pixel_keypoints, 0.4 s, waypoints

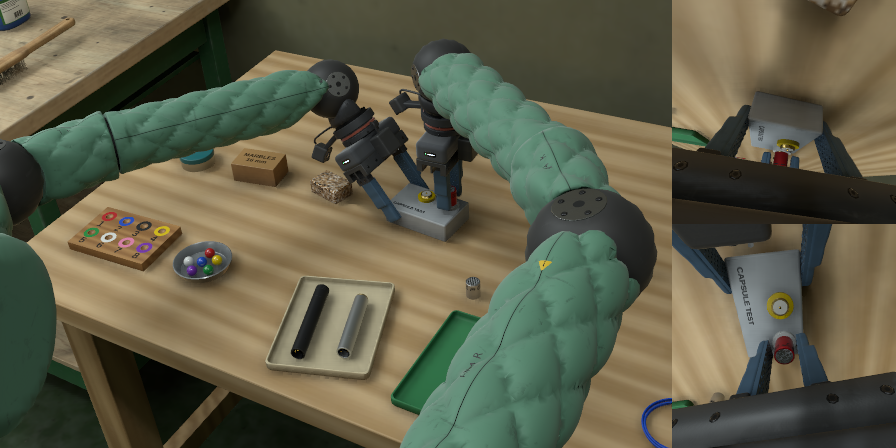R 170 -44 1450, 11 80 60, 49 -56 66, 28. L 109 -37 1497, 57 81 15, 60 -53 60, 70. Camera 900, -11 -80 -60

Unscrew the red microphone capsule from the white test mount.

R608353500607464504615447496 L526369500583443498555483502
